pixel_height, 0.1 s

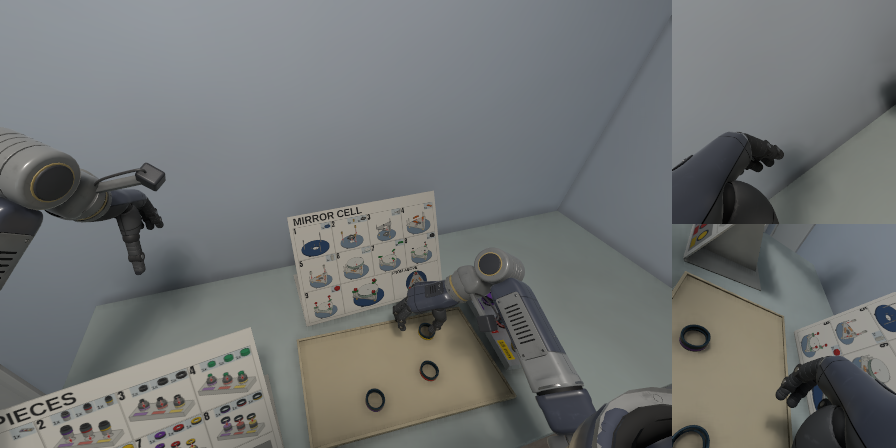R 191 618 385, -1 100 0, -98 -1 20, 50, tips 15 15 124, 24 79 125, 6 80 125, -10 40 66, -21 39 60. L -332 353 382, 0 100 0, 24 0 -97, 96, tips 15 12 123, 21 -106 124, 4 -106 125, -13 -107 122, -28 -104 102. Base. Camera 717, 0 63 78, 100 0 0

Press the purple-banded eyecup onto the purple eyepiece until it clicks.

R406339099500486500500t500500500i500500500m500500500l499500500 L146242364500500500500 B500500500
